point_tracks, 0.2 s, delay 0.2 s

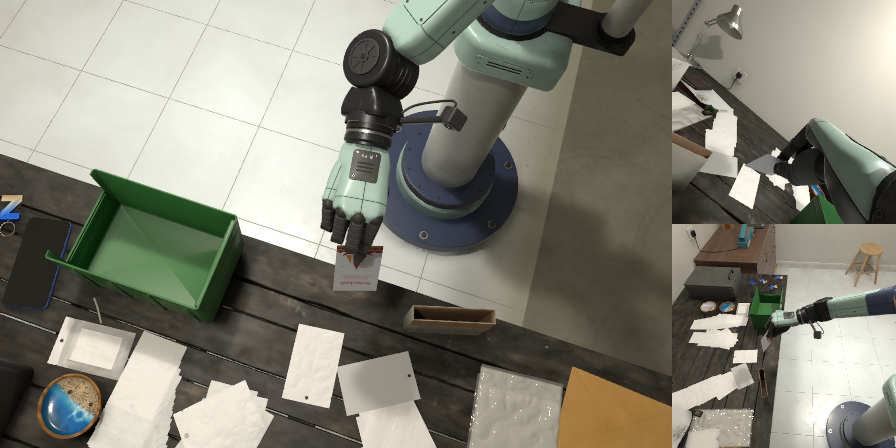R 29 36 740, -14 79 60, -11 59 -80, 0, tips 15 39 125, 17 52 126, 6 43 68, -10 41 61, -22 40 55. Camera 902, 3 -35 -94
0: (374.3, 173.3, 0.668)
1: (358.0, 245.6, 0.748)
2: (356.8, 255.2, 0.732)
3: (0.015, 0.039, 0.125)
4: (0.017, 0.052, 0.126)
5: (0.006, 0.043, 0.068)
6: (-0.010, 0.041, 0.061)
7: (-0.022, 0.040, 0.055)

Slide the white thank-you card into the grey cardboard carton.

0: (444.8, 225.3, 0.629)
1: (422.6, 270.2, 0.734)
2: (422.8, 283.8, 0.723)
3: (0.016, 0.047, 0.123)
4: (0.018, 0.045, 0.124)
5: (0.006, 0.043, 0.069)
6: (-0.010, 0.041, 0.060)
7: (-0.021, 0.040, 0.055)
